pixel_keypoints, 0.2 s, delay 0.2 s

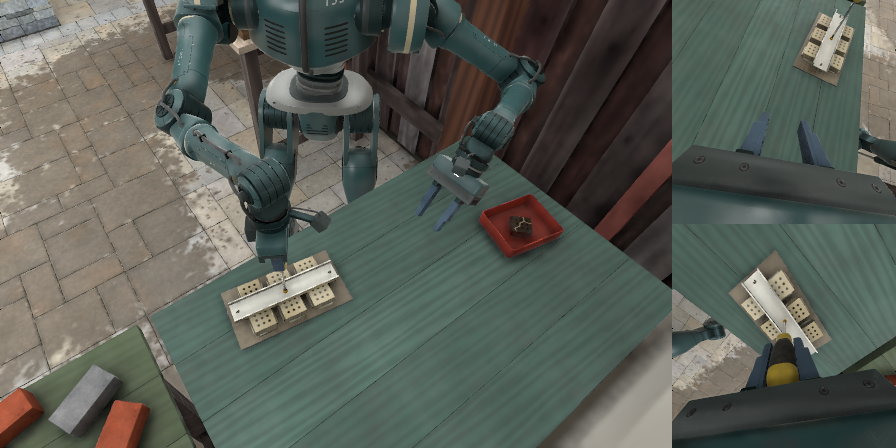R -107 62 788, -1 59 81, 6 81 -59, 27. L 196 -12 877, -48 79 39, -64 -62 46, 41. Base. Camera 837, 0 -59 -81

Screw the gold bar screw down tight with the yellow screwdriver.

R435489495446540485440552507 L627419500582477500603503500 B500500500
